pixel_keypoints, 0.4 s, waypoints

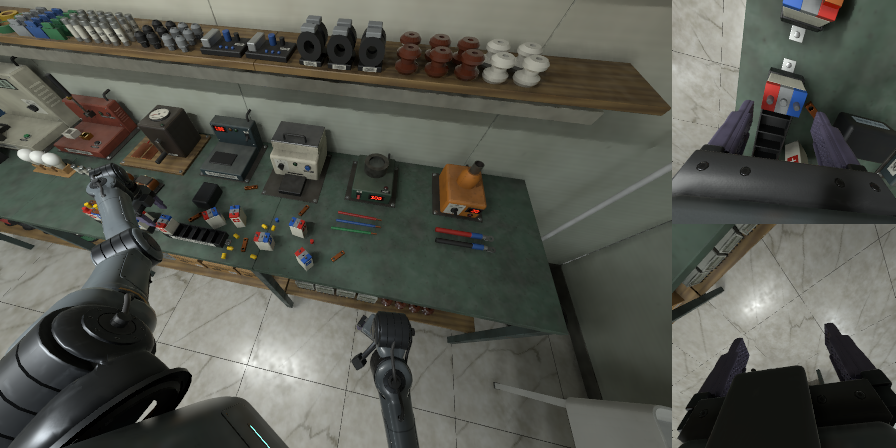R 116 328 651, 0 51 86, 80 52 -31, 94. L -691 -36 862, -1 51 86, 13 -85 51, 70. Base. Camera 1743, 0 -51 -86

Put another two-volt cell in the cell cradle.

R546661500 L307449492330464495330494493 B500500500
